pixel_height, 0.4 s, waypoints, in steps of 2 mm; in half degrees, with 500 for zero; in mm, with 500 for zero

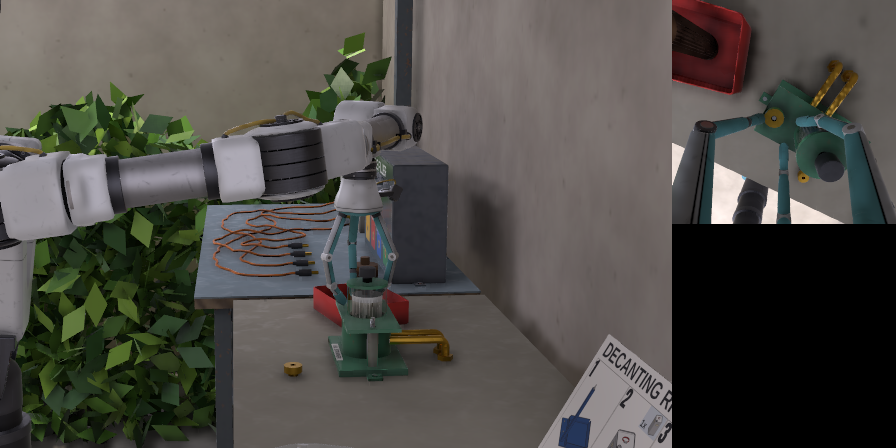R 37 433 1679, -1 100 0, 12 0 -99, 50, tips 0 -38 200, 24 14 199, -25 14 199. Camera 1377, 0 18 98, 100 0 0

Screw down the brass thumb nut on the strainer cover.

R360289471499502499493t500511499i500501500m500500500
